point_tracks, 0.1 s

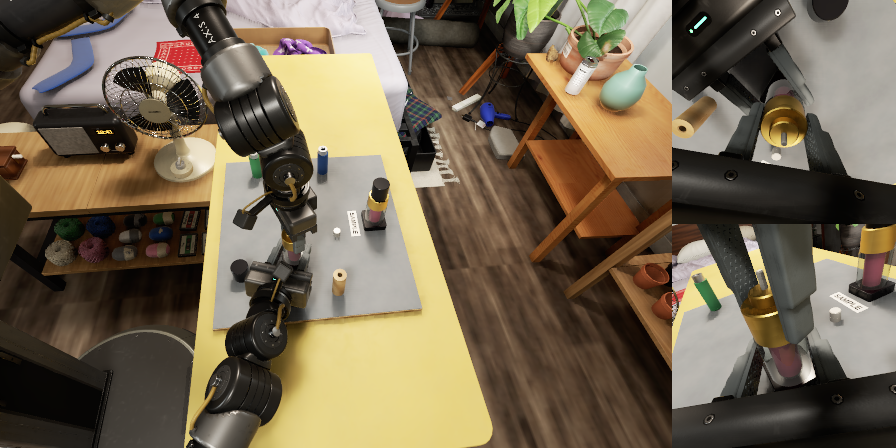R -83 48 712, 19 -63 75, 98 19 -9, 43. L -82 25 678, -5 58 81, -50 -72 48, 41. Base. Camera 666, 4 -58 -81
0: (273.8, 293.9, 0.622)
1: (277.8, 243.8, 0.715)
2: (308.6, 250.1, 0.709)
10: (287.7, 195.7, 0.580)
11: (284.6, 224.7, 0.693)
12: (298.9, 248.3, 0.663)
base: (0.000, 0.000, 0.000)

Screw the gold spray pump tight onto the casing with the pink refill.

0: (273.9, 294.0, 0.622)
1: (280.2, 244.4, 0.714)
2: (306.1, 249.7, 0.710)
10: (287.7, 195.3, 0.580)
11: (283.2, 221.8, 0.695)
12: (300.7, 250.9, 0.659)
